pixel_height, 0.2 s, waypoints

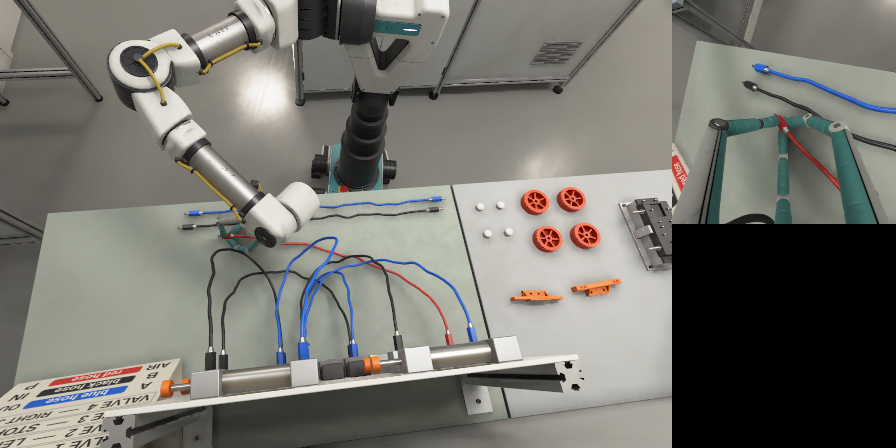R -219 893 320, -61 79 5, 79 62 -7, 9, tips 0 -15 197, 8 4 197, -8 3 198. Base. Camera 904, 6 93 37, 100 -6 0

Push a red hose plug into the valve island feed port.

R227232030500500500549t500534485i454476472m546476470 B500500500
